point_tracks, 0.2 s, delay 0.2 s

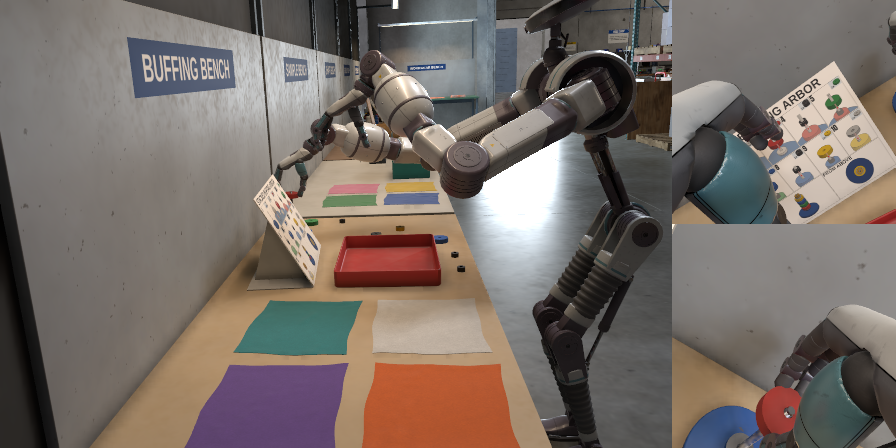R -167 -119 2221, -1 97 24, -100 -3 9, 45, tips 22 24 153, 30 89 155, 5 90 154. L 22 -249 1856, 5 97 24, 99 -3 -10, 119, tips 22 14 152, 30 -130 154, 6 -130 154. Base. Camera 586, -5 -97 -24
0: (289.6, 158.7, 2.192)
1: (298.6, 191.2, 2.218)
2: (281.1, 190.7, 2.224)
3: (0.022, 0.024, 0.153)
4: (0.030, 0.089, 0.155)
5: (0.005, 0.090, 0.154)
10: (340.2, 103.3, 1.828)
11: (364.6, 141.7, 1.849)
12: (319.9, 143.7, 1.864)
13: (0.022, 0.014, 0.152)
14: (0.030, -0.130, 0.154)
15: (0.006, -0.130, 0.154)
base: (0.000, 0.000, 0.000)

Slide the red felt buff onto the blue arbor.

0: (289.6, 159.7, 2.193)
1: (296.5, 192.1, 2.220)
2: (283.1, 191.7, 2.225)
3: (0.023, 0.041, 0.150)
4: (0.030, 0.079, 0.153)
5: (0.006, 0.084, 0.153)
10: (340.1, 103.5, 1.828)
11: (364.5, 141.9, 1.849)
12: (319.9, 143.8, 1.864)
